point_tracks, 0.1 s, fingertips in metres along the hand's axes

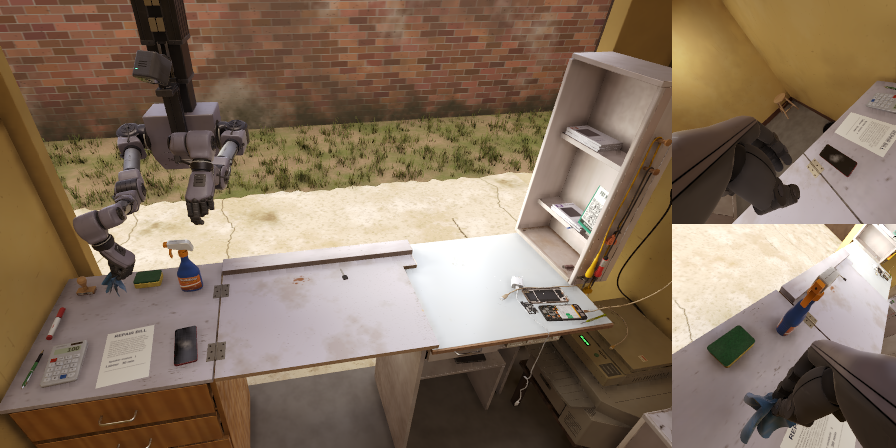R -740 173 1342, -39 82 42, 87 18 46, 0, tips 14 36 125, 21 49 125, 5 48 125, -12 43 56, -28 40 51. L -414 -22 1202, 0 82 57, -1 -57 82, 26, tips 15 -26 125, 22 -67 126, 5 -67 125, -11 -40 66, -27 -37 59. Base. Camera 1086, 0 -82 -57
0: (123.6, 245.9, 1.292)
1: (114.4, 273.6, 1.338)
2: (121.0, 274.3, 1.347)
3 thumb: (0.014, 0.036, 0.125)
4 index: (0.021, 0.049, 0.125)
5 middle: (0.005, 0.048, 0.125)
6 ring: (-0.012, 0.043, 0.056)
7 little: (-0.028, 0.040, 0.051)
10: (191.1, 181.1, 1.134)
11: (201.2, 211.8, 1.221)
12: (197.0, 220.1, 1.183)
13 thumb: (0.015, -0.026, 0.125)
14 index: (0.022, -0.067, 0.126)
15 middle: (0.005, -0.067, 0.125)
16 ring: (-0.011, -0.040, 0.066)
17 little: (-0.027, -0.037, 0.059)
base: (0.000, 0.000, 0.000)

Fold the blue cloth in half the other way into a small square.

0: (123.2, 245.0, 1.290)
1: (114.1, 272.7, 1.336)
2: (120.7, 273.4, 1.345)
3 thumb: (0.017, 0.059, 0.117)
4 index: (0.020, 0.039, 0.121)
5 middle: (0.005, 0.040, 0.121)
7 little: (-0.027, 0.040, 0.051)
10: (190.8, 180.0, 1.132)
11: (201.0, 210.8, 1.219)
12: (196.8, 219.1, 1.181)
13 thumb: (0.015, -0.027, 0.125)
14 index: (0.023, -0.067, 0.126)
16 ring: (-0.012, -0.040, 0.065)
